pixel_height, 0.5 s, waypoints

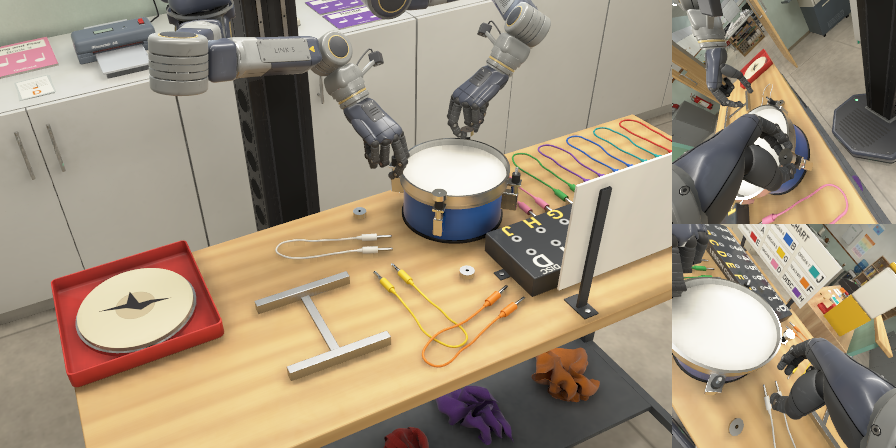R 50 719 1129, 0 100 -1, 74 -1 -67, 36, tips 14 21 124, 24 72 125, 7 72 125, -10 40 66, -22 39 60. L 234 734 1285, 0 100 0, 91 0 42, 19, tips 15 -30 124, 24 -64 125, 5 -63 124, -10 -41 57, -22 -41 52. Base. Camera 866, -4 60 80, 100 6 0

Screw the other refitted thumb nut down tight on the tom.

R358192063501410500500t500500500i500500500m500500500r500500500l500500500 L466128133499609500484t502481493i497512496m500507497r500498499l500500500 B500500500
